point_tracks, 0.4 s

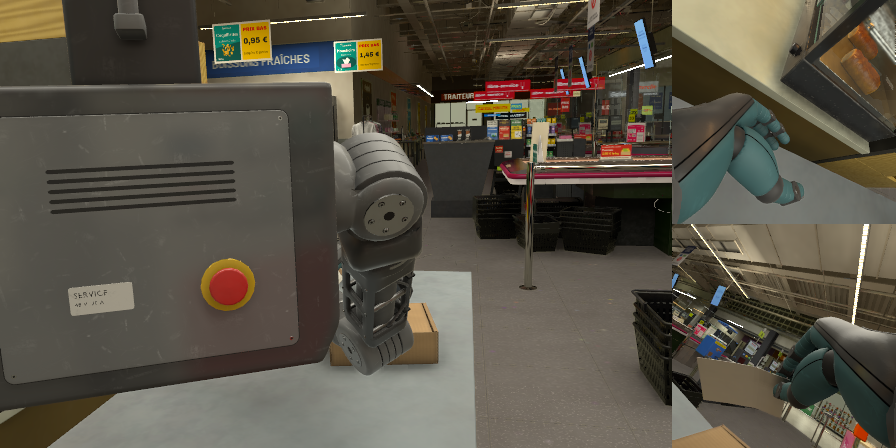R 82 95 1315, 77 43 48, 44 -89 10, 0, tips 15 41 124, 20 53 125, 4 51 125, -12 47 122. L -361 175 1162, 19 21 96, 87 -50 -6, 52, tips 15 -13 125, 21 -80 126, 3 -81 125, -13 -81 121. Base. Camera 1344, -4 -98 -17
0: (330.7, 242.4, 1.258)
1: (368.0, 267.2, 1.314)
2: (371.6, 259.6, 1.316)
3: (0.015, 0.041, 0.124)
4: (0.020, 0.053, 0.125)
5: (0.004, 0.051, 0.125)
6: (-0.012, 0.047, 0.122)
10: (130.7, 302.5, 1.046)
11: (176.2, 298.4, 1.160)
12: (147.0, 315.3, 1.164)
13: (0.015, -0.013, 0.125)
14: (0.021, -0.080, 0.126)
15: (0.003, -0.081, 0.125)
16: (-0.013, -0.081, 0.121)
base: (0.000, 0.000, 0.000)

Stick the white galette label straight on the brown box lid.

0: (331.1, 242.0, 1.259)
1: (368.4, 266.7, 1.315)
2: (372.1, 259.1, 1.317)
3: (0.014, 0.049, 0.121)
4: (0.020, 0.047, 0.123)
5: (0.004, 0.047, 0.123)
10: (131.5, 302.1, 1.048)
11: (176.9, 298.0, 1.161)
12: (147.7, 314.9, 1.165)
13: (0.015, -0.013, 0.124)
base: (-0.017, 0.010, 0.000)
